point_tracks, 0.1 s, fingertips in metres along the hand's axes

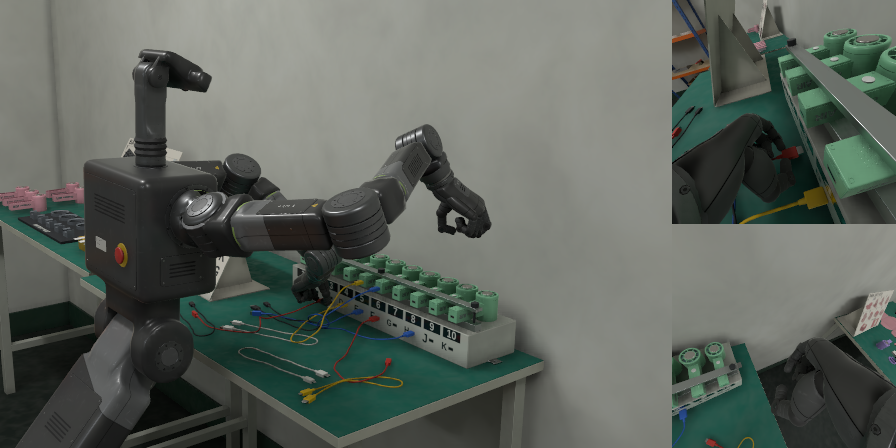R 252 27 1750, -6 86 51, 98 16 -15, 11, tips 17 29 107, 17 66 108, 6 43 74, -10 40 65, -21 39 60. L -40 207 2245, 26 82 52, 69 22 -69, 4, tips 17 -33 106, 18 -60 108, 6 -45 66, -10 -42 59, -21 -41 53. Base. Camera 776, 1 -97 -25
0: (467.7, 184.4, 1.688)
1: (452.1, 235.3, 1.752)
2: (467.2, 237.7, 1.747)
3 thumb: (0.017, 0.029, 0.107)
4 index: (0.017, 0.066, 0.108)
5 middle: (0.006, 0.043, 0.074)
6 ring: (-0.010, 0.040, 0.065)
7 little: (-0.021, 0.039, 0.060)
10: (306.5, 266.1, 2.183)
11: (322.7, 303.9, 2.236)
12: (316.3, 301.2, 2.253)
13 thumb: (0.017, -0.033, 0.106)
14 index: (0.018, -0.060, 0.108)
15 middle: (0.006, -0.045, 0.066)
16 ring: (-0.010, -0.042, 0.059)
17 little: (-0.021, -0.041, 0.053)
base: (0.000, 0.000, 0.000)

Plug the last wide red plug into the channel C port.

0: (467.8, 184.6, 1.688)
1: (452.1, 235.4, 1.752)
2: (467.3, 237.8, 1.747)
3 thumb: (0.017, 0.029, 0.106)
4 index: (0.017, 0.065, 0.108)
5 middle: (0.006, 0.044, 0.074)
10: (306.7, 265.0, 2.185)
11: (322.2, 302.9, 2.239)
12: (317.0, 300.7, 2.253)
13 thumb: (0.018, -0.036, 0.105)
14 index: (0.019, -0.056, 0.106)
16 ring: (-0.011, -0.042, 0.058)
